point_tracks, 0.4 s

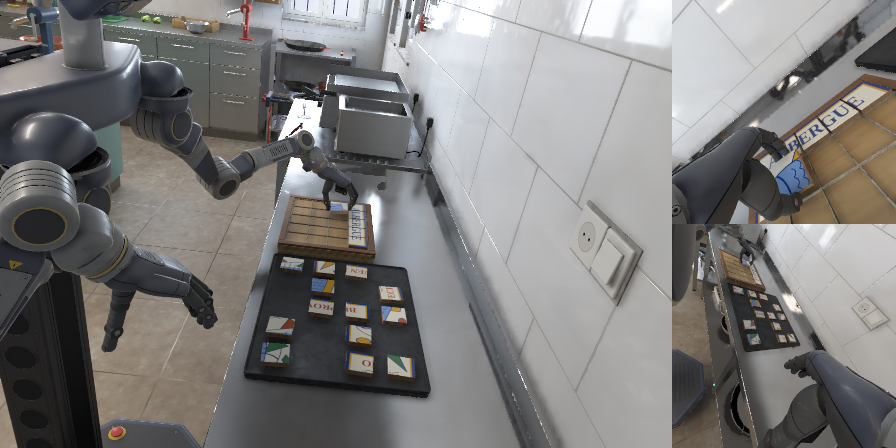R -235 134 649, -13 88 45, 75 -21 63, 96, tips 15 -12 123, 21 106 124, 4 106 125, -13 107 122, -28 104 102. L 11 -59 1594, 3 89 45, -100 2 4, 51, tips 16 -13 124, 24 -79 125, 6 -79 125, -10 -43 56, -22 -42 51. Base. Camera 715, 12 -88 -45
0: (151.6, 246.5, 0.595)
1: (109.6, 341.5, 0.613)
2: (196.3, 311.0, 0.685)
3: (0.015, -0.012, 0.123)
4: (0.021, 0.106, 0.124)
5: (0.004, 0.106, 0.125)
6: (-0.013, 0.107, 0.122)
7: (-0.028, 0.104, 0.102)
10: (337.3, 169.7, 1.539)
11: (327.4, 204.9, 1.595)
12: (349.5, 204.5, 1.592)
13: (0.016, -0.013, 0.124)
14: (0.024, -0.079, 0.125)
15: (0.006, -0.079, 0.125)
16: (-0.010, -0.043, 0.056)
17: (-0.022, -0.042, 0.051)
base: (0.000, 0.000, 0.000)

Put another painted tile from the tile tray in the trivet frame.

0: (151.4, 246.5, 0.595)
1: (109.4, 341.5, 0.613)
2: (196.2, 311.0, 0.685)
10: (336.7, 173.5, 1.544)
11: (329.2, 208.4, 1.600)
12: (346.7, 208.1, 1.597)
13: (0.016, -0.028, 0.122)
14: (0.024, -0.071, 0.125)
15: (0.006, -0.072, 0.123)
16: (-0.010, -0.042, 0.056)
17: (-0.021, -0.042, 0.051)
